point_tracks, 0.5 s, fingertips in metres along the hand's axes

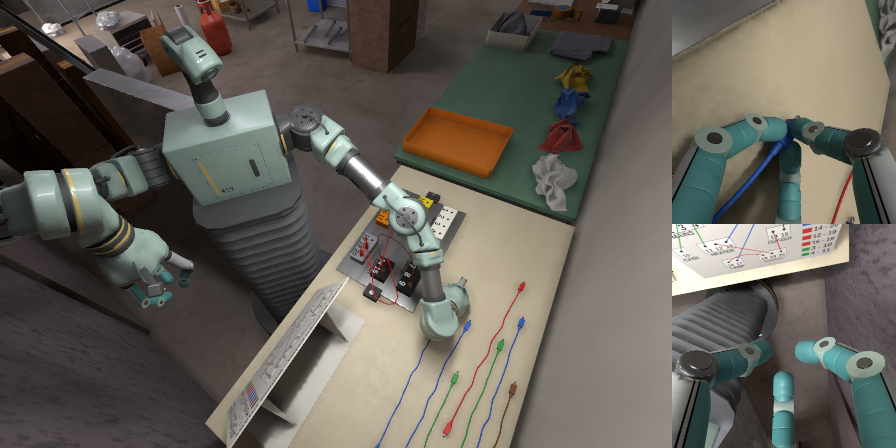R -303 112 555, 10 58 81, -96 27 -8, 23, tips 0 -20 147, 17 10 146, -17 9 146. L 391 204 953, 56 -19 81, 28 -87 -40, 9, tips 0 15 147, 11 0 143, -11 0 143. Base. Camera 947, -10 -59 -80
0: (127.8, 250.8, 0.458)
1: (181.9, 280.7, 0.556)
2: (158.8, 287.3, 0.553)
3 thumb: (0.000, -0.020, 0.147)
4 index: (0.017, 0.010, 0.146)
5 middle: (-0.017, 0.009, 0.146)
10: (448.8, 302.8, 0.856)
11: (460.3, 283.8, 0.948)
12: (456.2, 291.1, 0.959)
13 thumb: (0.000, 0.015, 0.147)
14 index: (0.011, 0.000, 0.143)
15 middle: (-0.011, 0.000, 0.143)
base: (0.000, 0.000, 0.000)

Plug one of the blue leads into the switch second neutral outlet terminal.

0: (128.1, 250.1, 0.458)
1: (182.3, 280.1, 0.556)
2: (159.0, 286.8, 0.553)
4 index: (0.017, 0.010, 0.147)
5 middle: (-0.017, 0.010, 0.147)
10: (454.7, 277.4, 0.798)
11: (463.1, 274.4, 0.898)
12: (459.0, 279.7, 0.902)
14 index: (-0.005, 0.002, 0.134)
15 middle: (0.005, 0.002, 0.134)
